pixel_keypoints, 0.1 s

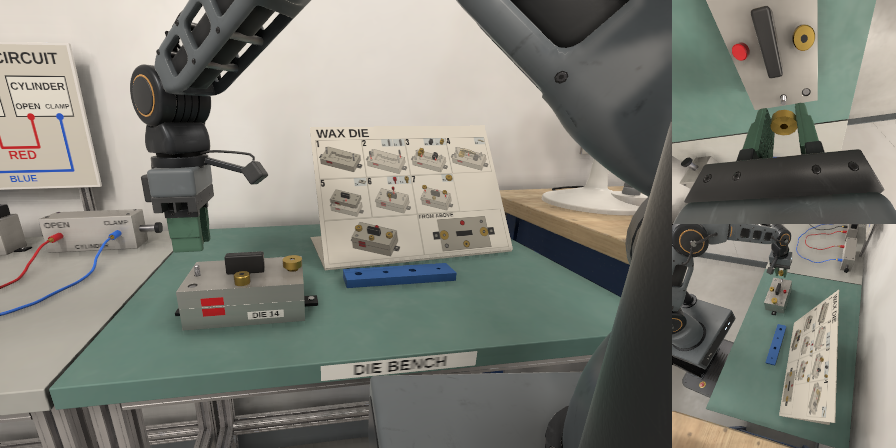R -206 20 469, 1 96 29, 13 29 -95, 29. Base. Camera 276, -1 -95 -30

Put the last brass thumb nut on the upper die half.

R345397503359521474355527533 B500500500
